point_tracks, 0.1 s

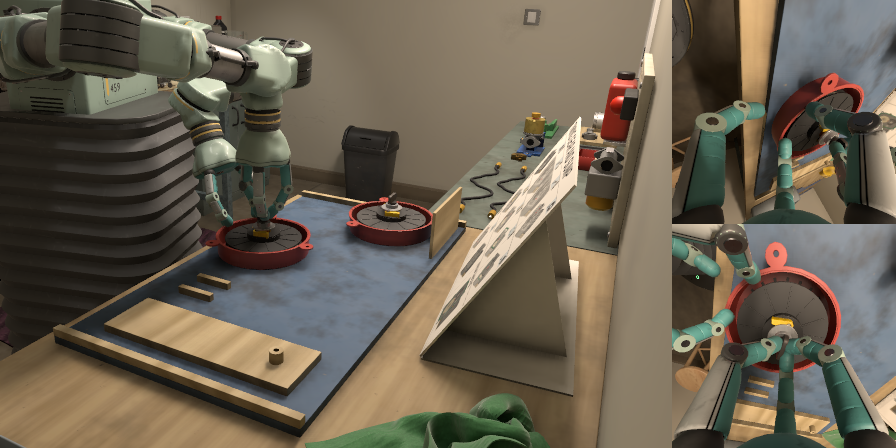R -126 -22 1034, -3 93 37, 81 24 -53, 4, tips 0 -10 146, 6 6 144, -8 8 143. L -190 -12 1112, 33 94 0, 93 -32 17, 53, tips 0 37 146, 29 -16 146, -29 -15 146. Base. Camera 452, 3 -93 -37
0: (262.2, 143.9, 0.990)
1: (258.5, 209.2, 1.041)
2: (268.5, 212.2, 1.028)
3: (0.000, -0.010, 0.146)
4: (0.006, 0.006, 0.144)
5: (-0.008, 0.008, 0.143)
10: (213.7, 156.5, 1.112)
11: (252.9, 210.3, 1.119)
12: (216.1, 222.7, 1.106)
13: (0.000, 0.037, 0.146)
14: (0.029, -0.016, 0.146)
15: (-0.029, -0.015, 0.146)
base: (0.000, 0.000, 0.000)

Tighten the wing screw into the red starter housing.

0: (261.3, 144.4, 0.988)
1: (261.5, 209.3, 1.042)
2: (263.8, 213.2, 1.024)
3: (0.000, 0.003, 0.140)
4: (-0.003, -0.005, 0.137)
5: (-0.003, 0.000, 0.140)
10: (215.4, 161.0, 1.116)
11: (252.7, 215.8, 1.124)
12: (216.3, 227.0, 1.111)
13: (0.000, 0.034, 0.147)
14: (0.030, -0.017, 0.146)
15: (-0.029, -0.017, 0.146)
